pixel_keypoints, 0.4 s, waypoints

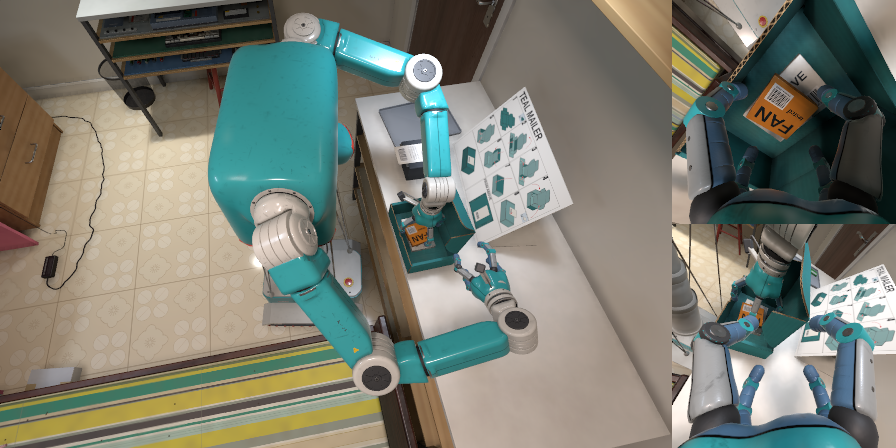R 341 89 846, -8 -56 82, 98 12 18, 74, tips 0 -44 123, 44 0 123, 0 44 123, -44 0 123. L 263 10 1059, 1 46 89, -20 -87 45, 96, tips 0 53 123, 56 0 123, 0 -56 123, -55 0 123. Base. Camera 1014, -1 -46 -89

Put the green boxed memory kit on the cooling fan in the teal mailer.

R658605500617549499653555501t500500500i500500500m500501500r501500500 L575447484563458484574501487t500499500i496500500m500504500r502500500 B500500500
